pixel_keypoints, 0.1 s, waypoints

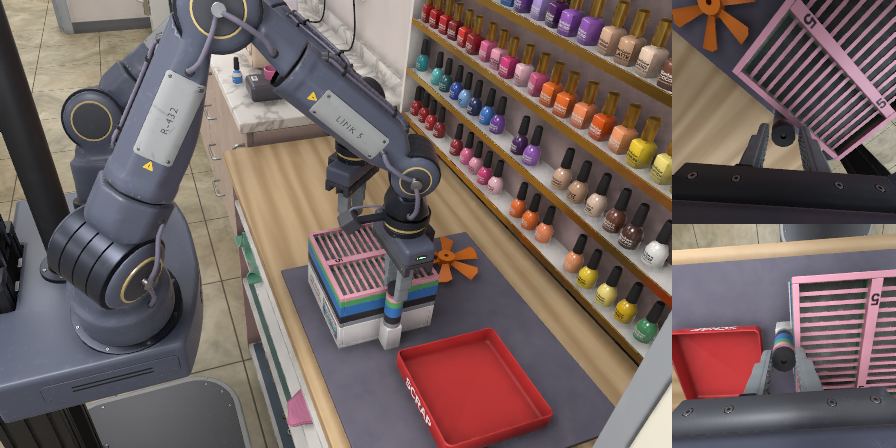R 96 99 878, -3 79 61, -35 -58 73, 26. L 28 -20 1029, -4 79 61, -54 50 -68, 35. Base. Camera 755, 3 -79 -61

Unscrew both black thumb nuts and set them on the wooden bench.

R567503499561598510556586488 L517399500511487512516479489 B500501500
